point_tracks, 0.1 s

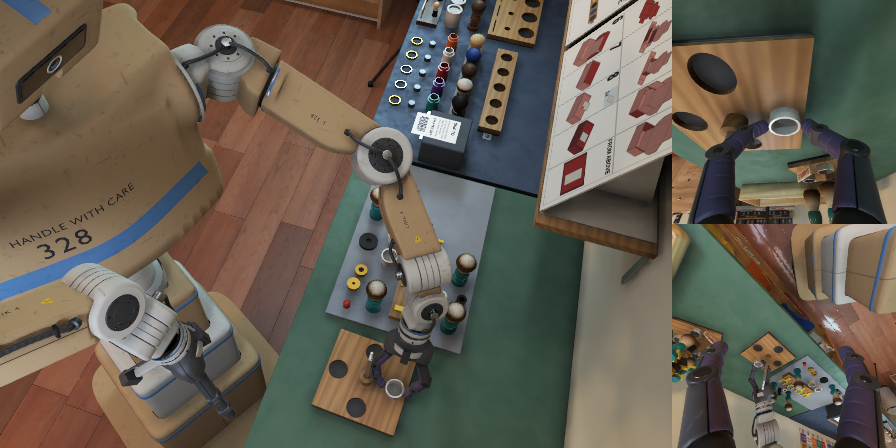R -196 227 893, 17 45 88, -46 -75 48, 126, tips 0 -74 146, 0 74 147. L 117 322 1127, -17 81 56, 93 31 -18, 36, tips 0 28 146, 0 -25 147. Base. Camera 1151, 2 -54 -84
0: (178.5, 348.1, 0.788)
1: (227.1, 409.9, 0.858)
2: (194.3, 328.6, 0.928)
3: (0.000, -0.074, 0.146)
4: (0.000, 0.074, 0.147)
10: (408.7, 343.2, 1.060)
11: (407.8, 390.5, 1.122)
12: (380.7, 380.1, 1.132)
13: (0.000, 0.028, 0.146)
14: (0.000, -0.025, 0.147)
base: (0.000, 0.000, 0.000)

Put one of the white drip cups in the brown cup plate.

0: (178.5, 347.9, 0.788)
1: (227.0, 409.8, 0.858)
2: (194.3, 328.5, 0.928)
10: (409.8, 340.2, 1.049)
11: (412.4, 389.6, 1.109)
12: (377.9, 376.3, 1.122)
13: (0.000, 0.034, 0.146)
14: (0.000, -0.034, 0.147)
